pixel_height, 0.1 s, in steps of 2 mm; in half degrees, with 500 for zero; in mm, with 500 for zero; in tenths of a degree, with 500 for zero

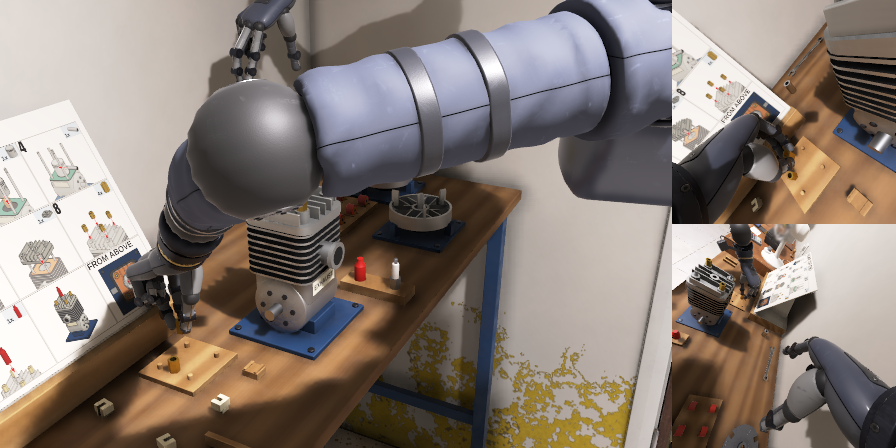R -114 287 1237, 0 100 0, -69 0 -73, 96, tips 15 -12 123, 24 104 125, 7 106 125, -10 40 66, -21 39 59. L -208 513 815, 0 100 0, 65 0 -76, 5, tips 15 -37 124, 24 -58 126, 6 -57 125, -10 -42 57, -22 -41 52. Base. Camera 1380, -1 42 91, 100 1 0

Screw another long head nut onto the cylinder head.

R270070546t500500500i500502499m500500500r500500500l500500500 L189287455500487500495t501492497i499505499m499503498r500500500l500499499 B500500500
